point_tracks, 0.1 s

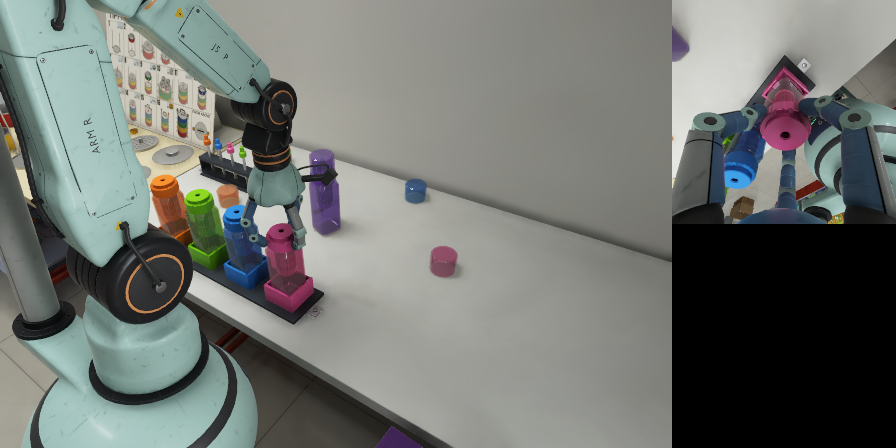R -94 22 854, 5 80 59, -42 56 -72, 49, tips 0 -30 145, 31 9 144, -26 23 145. Base. Camera 671, -5 -81 -59
0: (273.9, 177.5, 0.782)
1: (291.5, 224.5, 0.878)
2: (272.2, 246.6, 0.829)
3: (0.000, -0.030, 0.145)
4: (0.031, 0.009, 0.144)
5: (-0.026, 0.023, 0.145)
base: (0.000, 0.000, 0.000)

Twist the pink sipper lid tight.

0: (274.2, 183.2, 0.789)
1: (289.3, 231.9, 0.879)
2: (274.4, 249.1, 0.840)
3: (0.000, -0.018, 0.141)
4: (0.013, 0.003, 0.138)
5: (-0.010, 0.010, 0.139)
